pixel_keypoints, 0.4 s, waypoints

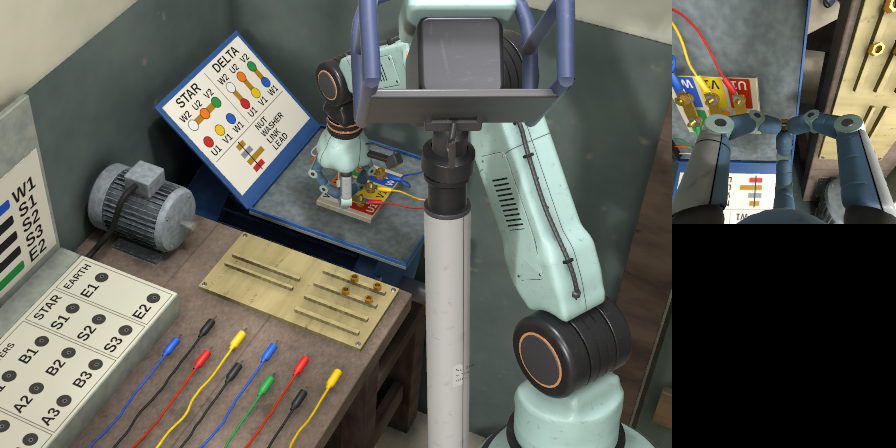R 11 -44 1922, -2 74 67, -82 38 -44, 7, tips 0 -12 132, 11 6 132, -10 6 132. Base. Camera 1344, 2 -74 -67

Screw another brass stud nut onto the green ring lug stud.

R521324546522399544515408545t500503498i495497497m505497496
